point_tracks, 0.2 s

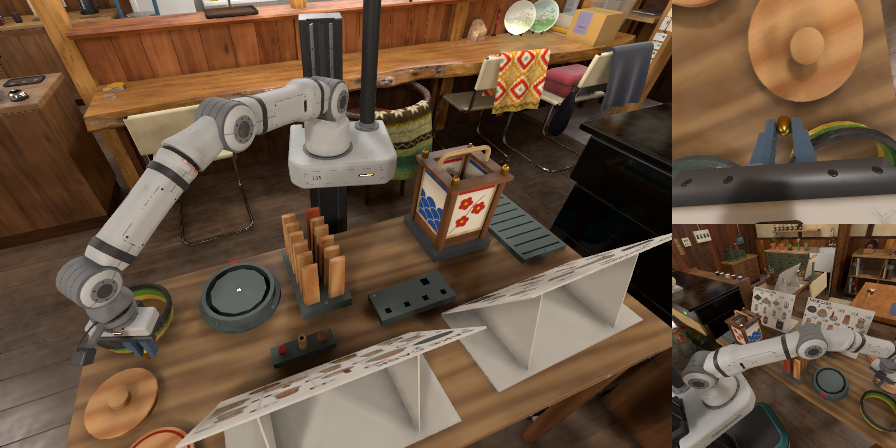R -391 260 682, 2 75 66, -100 2 0, 17. Base. Camera 693, -2 -74 -67
0: (118.9, 316.5, 0.602)
1: (154.2, 348.8, 0.682)
2: (136.5, 349.2, 0.682)
base: (0.000, 0.000, 0.000)

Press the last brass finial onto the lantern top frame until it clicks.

0: (105.0, 293.4, 0.560)
1: (140.1, 330.7, 0.640)
2: (129.8, 331.0, 0.640)
